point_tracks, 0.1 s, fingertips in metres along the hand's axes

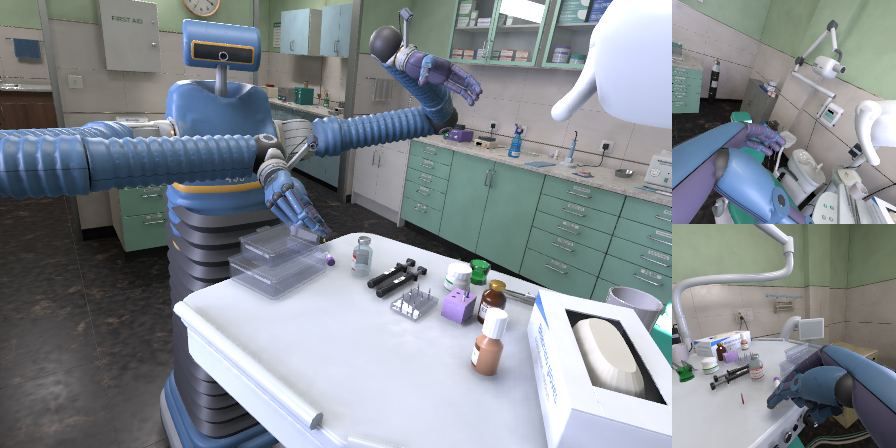R -22 12 734, 67 74 -9, -24 10 -96, 0, tips 17 41 143, 15 54 142, 6 36 77, -9 35 58. L 254 -304 909, 13 72 -68, -96 -9 -27, 116, tips 15 27 139, 23 -111 142, 6 -111 142, -11 -112 137. Camera 306, 8 -93 -36
0: (279.3, 181.2, 0.746)
1: (324.5, 228.9, 0.744)
2: (321.5, 230.2, 0.725)
3 thumb: (0.017, 0.041, 0.143)
4 index: (0.015, 0.054, 0.142)
5 middle: (0.006, 0.036, 0.077)
6 ring: (-0.009, 0.035, 0.058)
10: (432.9, 62.1, 0.990)
11: (421.1, 81.1, 0.890)
12: (474.9, 91.9, 0.928)
13 thumb: (0.015, 0.027, 0.139)
14 index: (0.023, -0.111, 0.142)
15 middle: (0.006, -0.111, 0.142)
16 ring: (-0.011, -0.112, 0.137)

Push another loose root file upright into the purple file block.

0: (281.6, 166.2, 0.732)
1: (327.8, 214.8, 0.730)
2: (324.8, 215.7, 0.711)
3 thumb: (0.017, 0.054, 0.140)
4 index: (0.017, 0.039, 0.136)
5 middle: (0.006, 0.036, 0.074)
6 ring: (-0.010, 0.035, 0.057)
10: (432.9, 62.1, 0.990)
11: (421.1, 81.2, 0.891)
12: (475.0, 91.9, 0.928)
